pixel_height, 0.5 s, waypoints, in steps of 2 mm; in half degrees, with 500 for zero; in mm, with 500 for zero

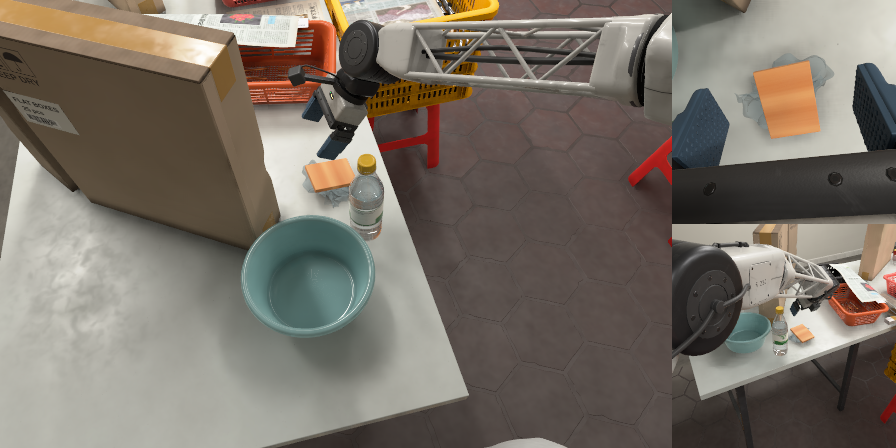R -61 695 650, -55 82 -17, -30 0 95, 94. Camera 1597, -4 84 54, 100 4 0

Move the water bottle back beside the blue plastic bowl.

R333110500510530499492
